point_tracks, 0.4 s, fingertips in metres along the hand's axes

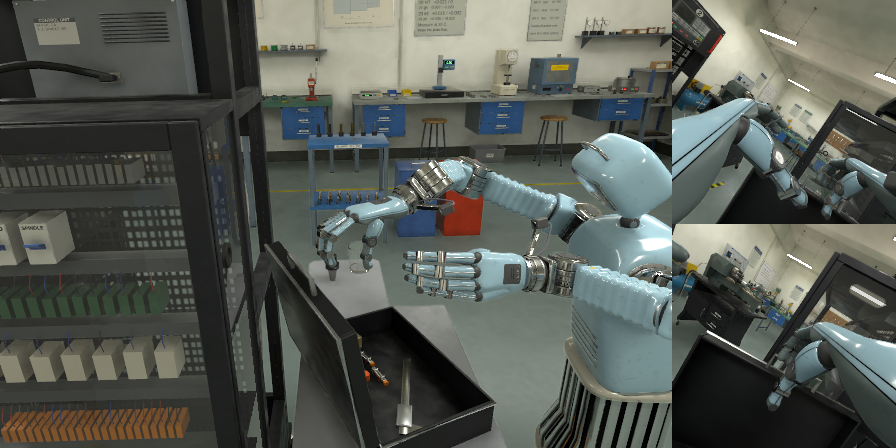R 28 73 920, -19 97 15, -91 -11 -41, 66, tips 16 47 128, 25 130 127, 7 130 128, -11 131 123, -28 134 107. L 166 62 807, -78 -6 62, 62 1 78, 108, tips 16 -23 126, 25 -155 127, 7 -155 127, -11 -156 122, -28 -156 103. Camera 817, -2 -93 -37
0: (360.9, 200.6, 0.902)
1: (367.9, 261.0, 0.938)
2: (329.3, 257.4, 0.902)
3 thumb: (0.016, 0.047, 0.128)
4 index: (0.025, 0.130, 0.127)
5 middle: (0.007, 0.130, 0.128)
6 ring: (-0.011, 0.131, 0.123)
7 little: (-0.028, 0.134, 0.107)
10: (498.1, 266.2, 0.732)
11: (445.6, 256.6, 0.857)
12: (411.6, 260.4, 0.757)
13 thumb: (0.016, -0.023, 0.126)
14 index: (0.025, -0.155, 0.127)
15 middle: (0.007, -0.155, 0.127)
16 ring: (-0.011, -0.156, 0.122)
17 little: (-0.028, -0.156, 0.103)

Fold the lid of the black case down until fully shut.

0: (328.9, 200.1, 0.886)
1: (334.4, 262.3, 0.919)
2: (295.0, 257.5, 0.878)
10: (498.0, 266.4, 0.732)
11: (445.6, 256.8, 0.857)
12: (411.5, 260.5, 0.757)
